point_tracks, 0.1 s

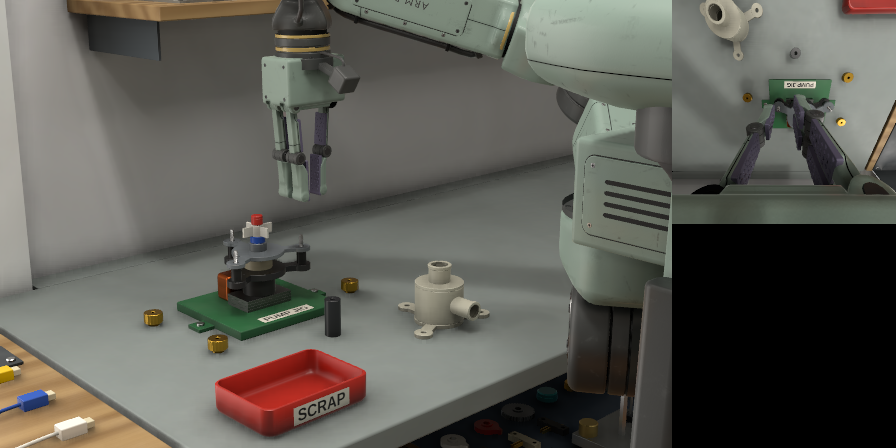R -35 -50 1211, 2 97 26, -76 18 -63, 24. Camera 444, -1 -96 -27
0: (302.7, 78.3, 1.180)
1: (319.4, 177.4, 1.224)
2: (290.6, 183.1, 1.197)

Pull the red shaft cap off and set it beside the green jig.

0: (260.8, 76.1, 1.187)
1: (278.4, 174.5, 1.233)
2: (248.7, 180.1, 1.205)
